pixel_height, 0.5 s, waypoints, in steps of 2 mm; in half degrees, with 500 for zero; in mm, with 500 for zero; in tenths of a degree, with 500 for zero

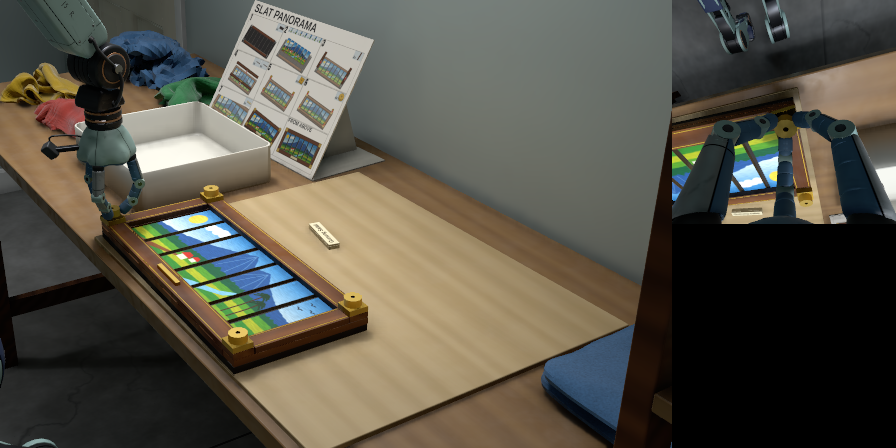R -368 693 1506, 0 100 1, 17 -1 98, 21, tips 0 -17 146, 17 9 146, -15 11 146. Base. Camera 1561, 1 43 90, 100 -2 0

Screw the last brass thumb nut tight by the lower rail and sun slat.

R110206435500636501485t499510495i486494494m513489492
